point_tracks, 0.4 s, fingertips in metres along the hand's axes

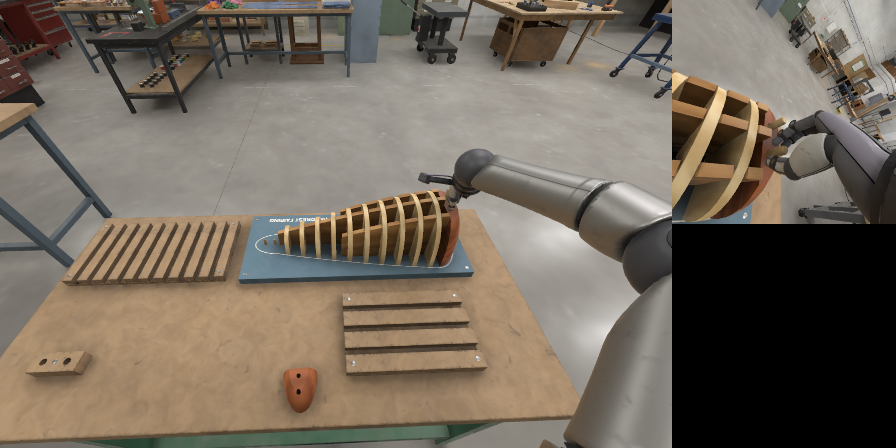R 294 -53 689, 3 67 74, 47 -67 58, 16, tips 12 25 104, 19 50 105, 4 58 105, -8 35 48. Base. Camera 653, 0 -69 -72
0: (467.0, 162.5, 0.600)
1: (449.8, 206.5, 0.679)
2: (453.1, 197.5, 0.700)
3 thumb: (0.012, 0.025, 0.104)
4 index: (0.019, 0.050, 0.105)
5 middle: (0.004, 0.058, 0.105)
6 ring: (-0.008, 0.035, 0.048)
base: (0.000, 0.000, 0.000)

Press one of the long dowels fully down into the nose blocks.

0: (468.2, 160.0, 0.595)
1: (450.4, 205.6, 0.672)
2: (454.3, 194.8, 0.697)
3 thumb: (0.012, 0.021, 0.104)
4 index: (0.020, 0.058, 0.105)
5 middle: (0.005, 0.059, 0.105)
6 ring: (-0.008, 0.034, 0.055)
